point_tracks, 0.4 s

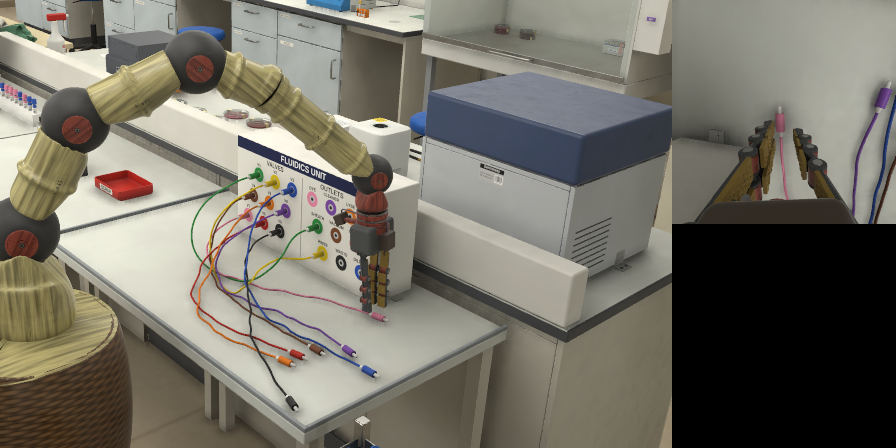R 76 159 1774, 2 92 39, -59 32 -74, 25. Base. Camera 889, 4 -92 -39
0: (371.1, 246.5, 1.728)
1: (377.0, 294.5, 1.791)
2: (365.0, 302.9, 1.758)
base: (0.000, 0.000, 0.000)

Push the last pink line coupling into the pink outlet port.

0: (371.9, 250.4, 1.733)
1: (378.3, 297.9, 1.796)
2: (366.3, 306.4, 1.763)
